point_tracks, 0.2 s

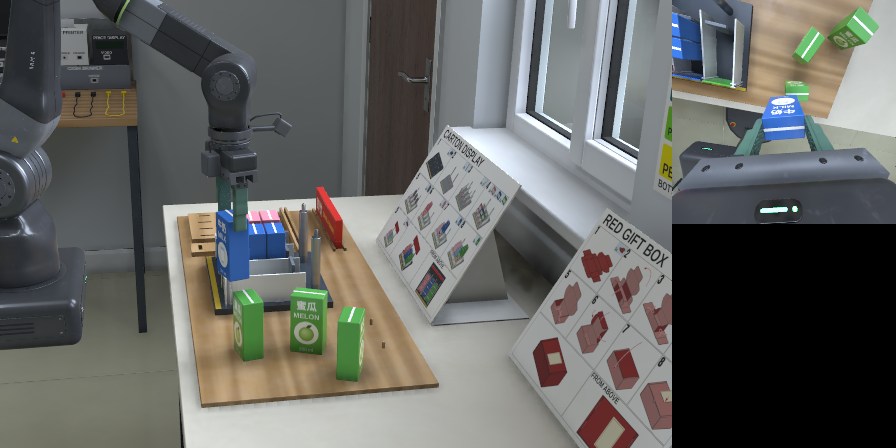R -169 -11 1532, -2 94 35, 47 31 -83, 55. Base. Camera 1575, 2 -94 -35
0: (229.5, 145.0, 1.490)
1: (222.6, 209.4, 1.563)
2: (240.1, 223.6, 1.500)
base: (0.000, 0.000, 0.000)

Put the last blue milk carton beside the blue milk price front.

0: (230.6, 134.1, 1.550)
1: (226.7, 196.8, 1.621)
2: (237.8, 209.0, 1.565)
